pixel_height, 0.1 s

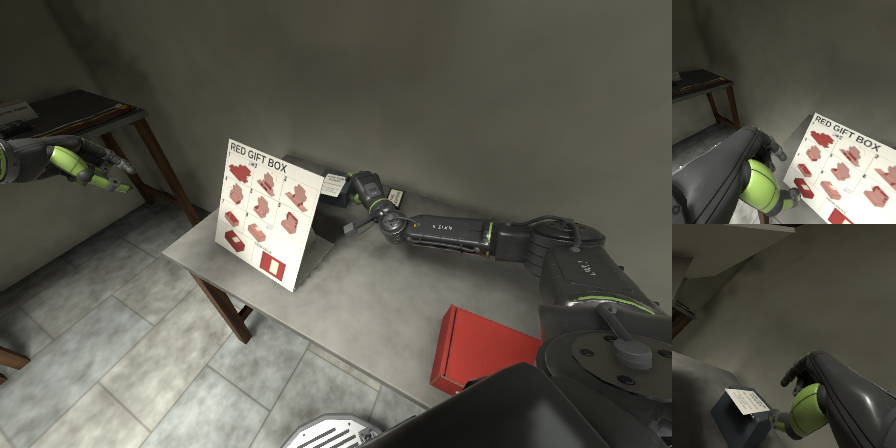R 43 472 604, -30 62 73, -23 -79 57, 21, tips 15 22 124, 15 72 125, 6 43 74, -10 40 66, -21 39 60. L -383 277 385, 59 77 26, 40 0 -92, 26, tips 15 -18 125, 15 -75 125, 7 -44 74, -10 -40 66, -21 -39 60. Base. Camera 624, 0 72 69, 100 0 0

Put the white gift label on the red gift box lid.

R349187153500500500501t500500500i499500500m500500501r500500500l501500499 L125176348500500500501t500500500i500501500m500500500r500500500l500500500 B504501506
